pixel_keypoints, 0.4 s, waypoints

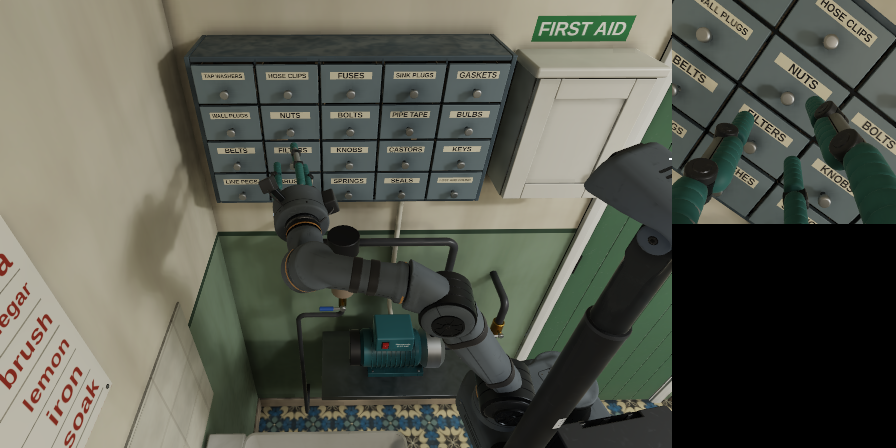R -94 -132 879, -17 -68 71, 19 -73 -66, 53. Base. Camera 2146, 0 -77 -64

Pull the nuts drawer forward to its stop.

R461461497454427497458385497 B516497500
